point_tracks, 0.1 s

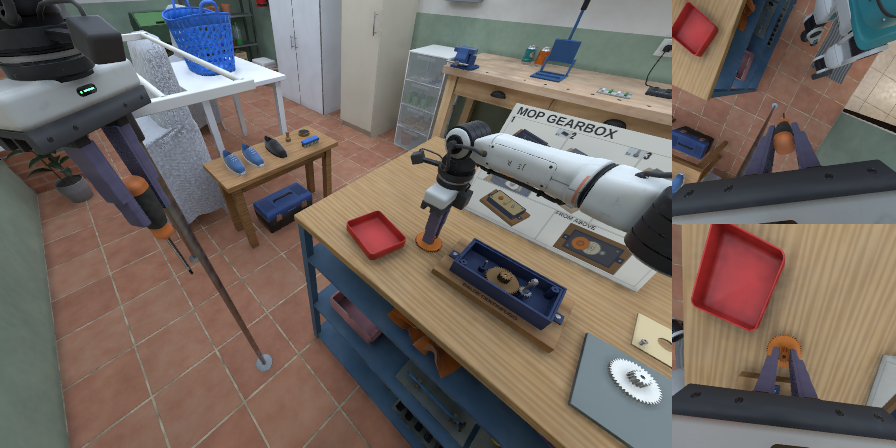R 243 30 656, 0 71 70, 72 -48 50, 19. L -258 -22 352, 0 71 70, -21 68 -70, 29. Camera 1370, 0 -71 -70
0: (444.2, 197.9, 0.572)
1: (426.0, 238.6, 0.646)
2: (434.1, 230.9, 0.665)
10: (87.5, 120.1, 0.268)
11: (133.3, 219.0, 0.335)
12: (159.2, 196.2, 0.369)

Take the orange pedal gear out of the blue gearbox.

0: (443.9, 198.5, 0.573)
1: (423.4, 241.3, 0.642)
2: (436.1, 229.2, 0.672)
10: (87.5, 119.8, 0.268)
11: (141.4, 211.7, 0.345)
12: (152.1, 202.3, 0.359)
